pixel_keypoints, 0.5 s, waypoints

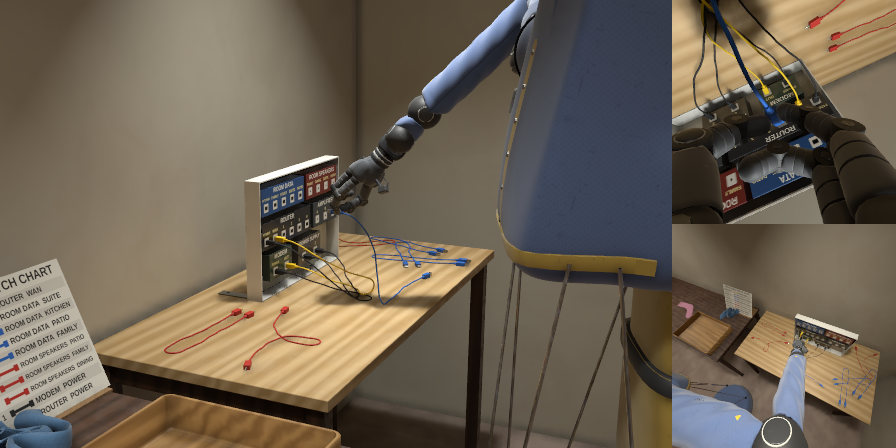R -2 -47 2299, -66 68 33, -61 -22 -76, 0, tips 0 -26 165, 15 1 171, -15 -25 119. Base. Camera 1573, 0 -97 -23

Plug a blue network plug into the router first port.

R494446520470491522463488520t500515493i500479487m500500500 B500501500
